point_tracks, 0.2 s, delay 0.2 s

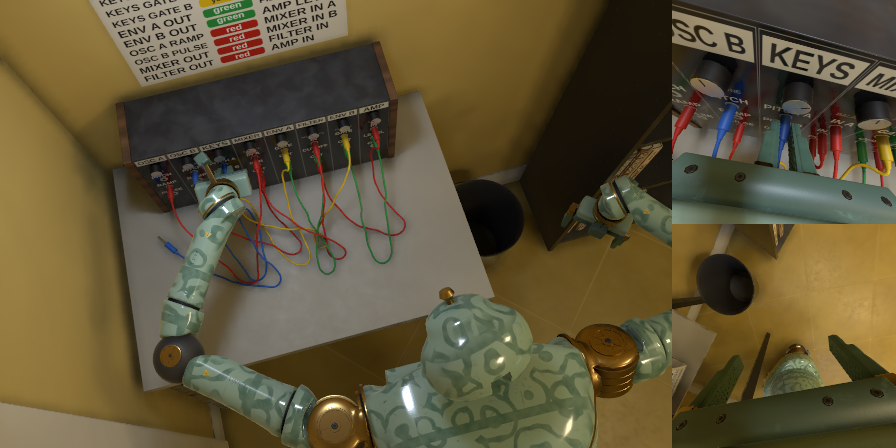R 603 20 1486, 6 36 93, 88 42 -22, 110. L -248 -115 1403, -12 -41 90, 97 -23 3, 12. Base. Camera 2227, -6 -36 -93
0: (606.0, 212.3, 1.374)
1: (562.5, 220.0, 1.500)
2: (615.7, 243.0, 1.472)
10: (222.3, 191.4, 1.294)
11: (231.4, 170.0, 1.403)
12: (217.3, 173.3, 1.402)
base: (0.000, 0.000, 0.000)

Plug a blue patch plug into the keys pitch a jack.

0: (605.9, 212.4, 1.374)
1: (562.4, 220.0, 1.500)
2: (615.6, 243.0, 1.472)
10: (222.1, 191.8, 1.295)
11: (233.7, 169.8, 1.404)
12: (214.7, 174.3, 1.402)
base: (0.000, 0.000, 0.001)
